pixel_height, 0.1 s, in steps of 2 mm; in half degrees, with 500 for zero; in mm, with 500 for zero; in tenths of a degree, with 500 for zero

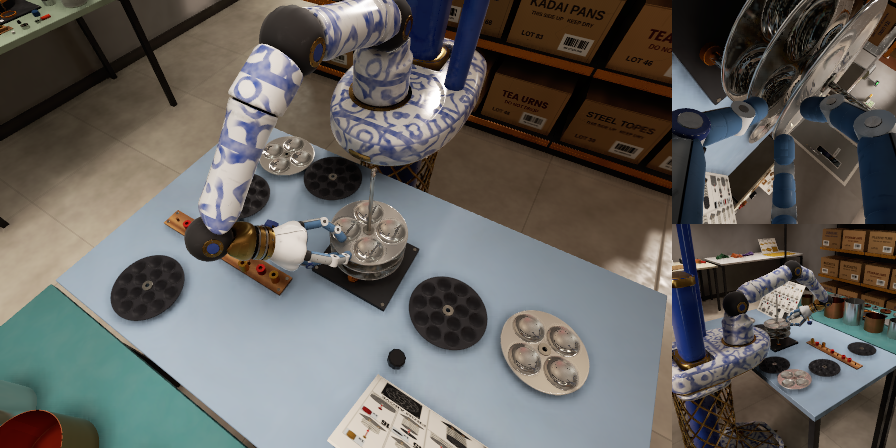R -12 602 363, 82 53 22, 51 -85 13, 30, tips 0 -23 146, 20 12 147, -20 12 147. Base. Camera 1515, -2 82 58, 100 3 0

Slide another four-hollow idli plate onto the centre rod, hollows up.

R339249457500500500501t500500500i500500500m500500500
